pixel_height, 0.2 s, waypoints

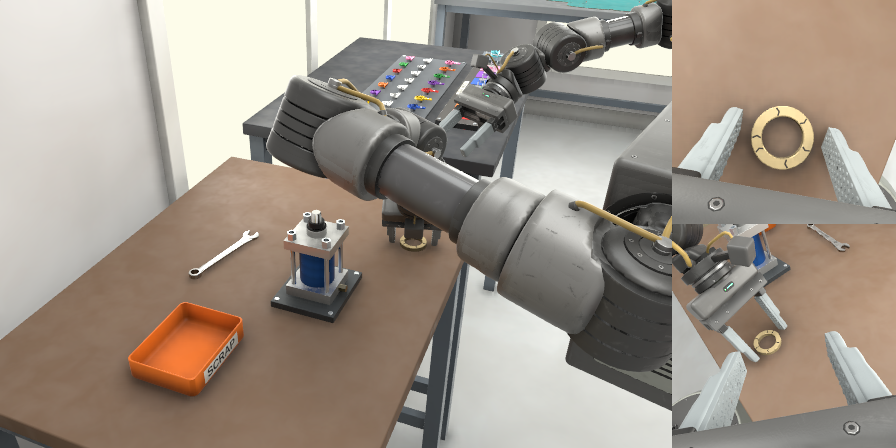R 217 503 1106, -69 50 -52, -60 0 80, 66. L 142 642 993, 7 87 49, 99 0 -14, 66. Base. Camera 658, 0 53 85, 100 0 0

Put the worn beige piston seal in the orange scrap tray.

R451141156500500500500 L413236017500500500469 B500500500
